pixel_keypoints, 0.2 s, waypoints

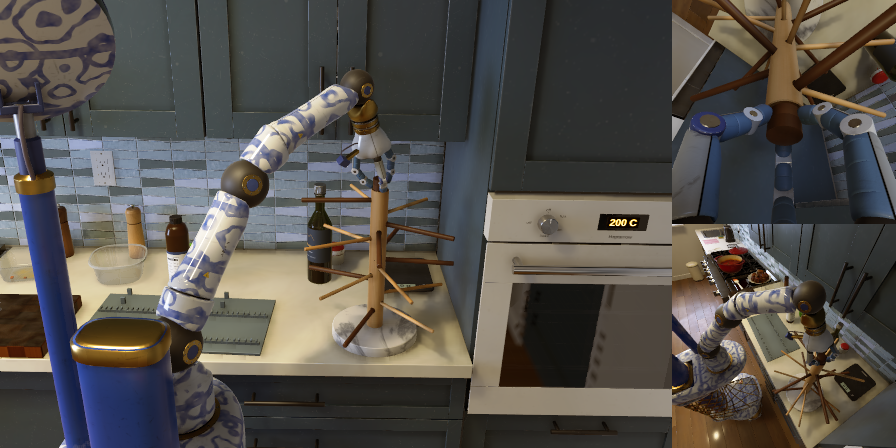R 104 -97 1511, 24 78 58, -24 -53 81, 27, tips 0 -21 145, 18 12 145, -20 11 146. Base. Camera 906, 1 -92 -38

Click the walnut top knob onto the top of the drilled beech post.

R532375502545444506541435498t501517492i480483488m524488487 B500500500
